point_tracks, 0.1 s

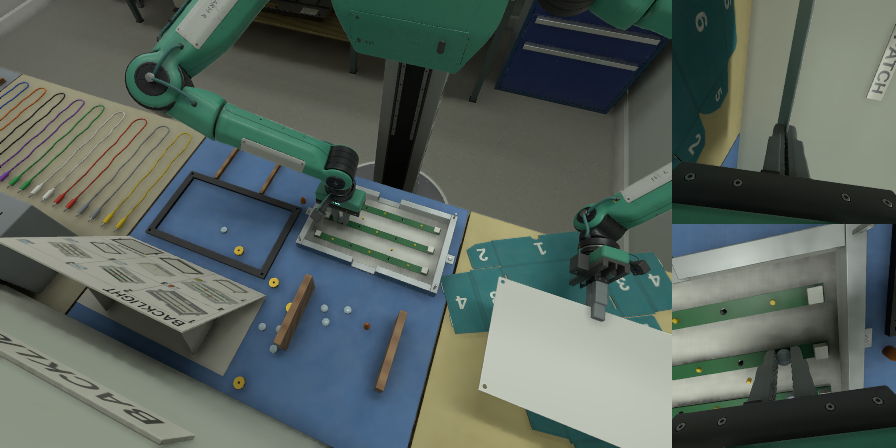R 14 -16 886, 3 49 87, -92 -32 21, 15. L 489 170 636, -37 81 -45, -3 -49 -87, 1. Base. Camera 1549, -3 -49 -87
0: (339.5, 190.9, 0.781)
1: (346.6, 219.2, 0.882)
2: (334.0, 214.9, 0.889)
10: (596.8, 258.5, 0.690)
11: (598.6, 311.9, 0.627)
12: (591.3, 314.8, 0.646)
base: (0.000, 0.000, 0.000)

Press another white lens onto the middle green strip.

0: (339.6, 192.4, 0.787)
1: (343.9, 219.5, 0.889)
2: (336.8, 217.0, 0.893)
10: (596.7, 258.6, 0.690)
11: (598.5, 311.9, 0.627)
12: (591.7, 314.7, 0.645)
